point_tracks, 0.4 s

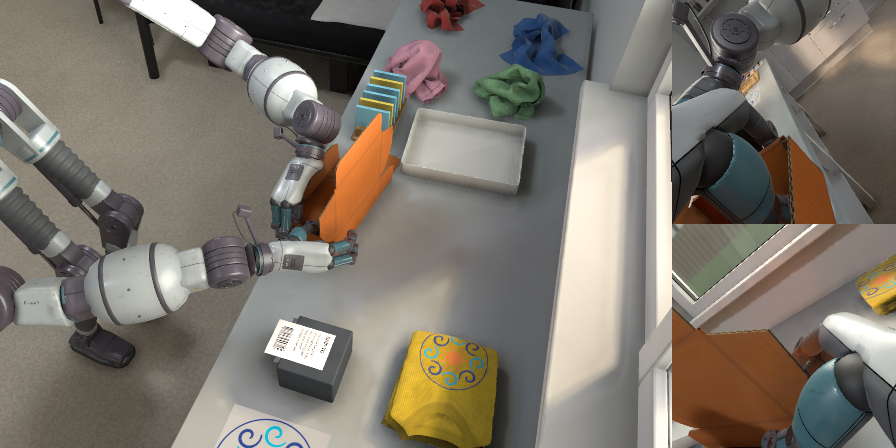R -5 18 1319, 45 -36 82, 87 37 -31, 53, tips 21 22 153, 30 95 154, 6 95 154. L -100 17 1406, 3 86 51, 39 -48 79, 24, tips 21 -34 153, 30 -77 155, 6 -78 154. Base. Camera 1830, 0 -66 -75
0: (305.2, 254.3, 1.221)
1: (317.8, 225.1, 1.330)
2: (347.8, 238.0, 1.308)
3: (0.021, 0.022, 0.153)
4: (0.030, 0.095, 0.154)
5: (0.006, 0.095, 0.154)
10: (286.8, 183.3, 1.345)
11: (294.8, 226.1, 1.423)
12: (286.2, 235.6, 1.389)
13: (0.021, -0.034, 0.153)
14: (0.030, -0.077, 0.155)
15: (0.006, -0.078, 0.154)
base: (0.000, 0.000, 0.000)

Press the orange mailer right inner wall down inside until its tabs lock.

0: (304.9, 254.7, 1.221)
1: (317.6, 225.4, 1.330)
2: (347.6, 238.4, 1.308)
10: (282.3, 188.7, 1.334)
11: (293.9, 227.0, 1.422)
12: (285.3, 238.3, 1.392)
13: (0.022, -0.031, 0.154)
14: (0.030, -0.068, 0.155)
15: (0.006, -0.080, 0.154)
